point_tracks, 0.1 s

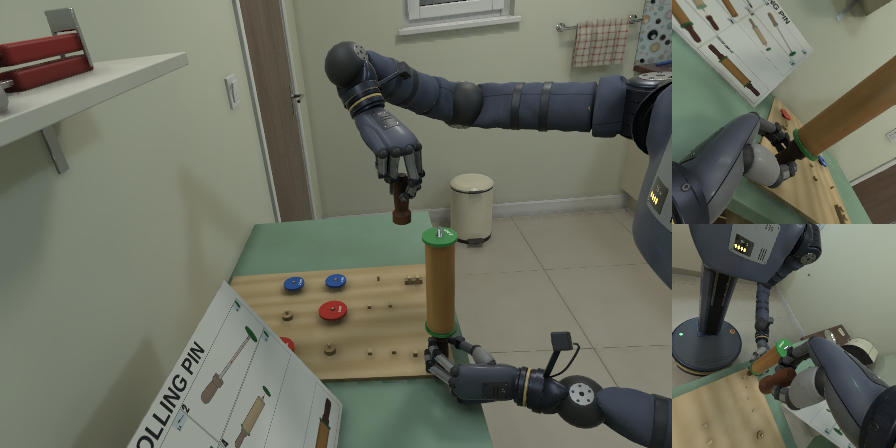R 109 -57 756, 11 88 45, 54 33 -77, 18, tips 14 29 125, 24 61 126, 6 62 125, -10 43 56, -22 42 51. L 184 210 794, -40 -33 86, 91 -26 33, 18, tips 16 -28 124, 24 -61 125, 7 -62 125, -10 -43 56, -22 -42 50. Base. Camera 629, -11 -88 -45
0: (396.8, 117.0, 0.701)
1: (393.1, 185.5, 0.770)
2: (408.0, 191.7, 0.741)
3: (0.014, 0.029, 0.125)
4: (0.024, 0.061, 0.126)
5: (0.006, 0.062, 0.125)
6: (-0.010, 0.043, 0.056)
7: (-0.022, 0.042, 0.051)
10: (487.7, 387.0, 0.691)
11: (449.5, 339.6, 0.800)
12: (431.1, 347.2, 0.788)
13: (0.016, -0.028, 0.124)
14: (0.024, -0.061, 0.125)
15: (0.007, -0.062, 0.125)
16: (-0.010, -0.043, 0.056)
17: (-0.022, -0.042, 0.050)
base: (0.000, 0.000, 0.000)

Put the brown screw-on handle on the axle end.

0: (403.1, 102.2, 0.658)
1: (400.8, 177.7, 0.720)
2: (412.1, 180.8, 0.704)
3: (0.017, 0.045, 0.121)
4: (0.022, 0.051, 0.123)
5: (0.006, 0.057, 0.123)
7: (-0.021, 0.041, 0.051)
10: (487.6, 388.0, 0.692)
11: (445.8, 342.2, 0.798)
12: (434.6, 346.9, 0.791)
13: (0.016, -0.046, 0.119)
14: (0.022, -0.054, 0.123)
15: (0.006, -0.054, 0.122)
16: (-0.011, -0.043, 0.055)
base: (0.000, 0.000, -0.001)
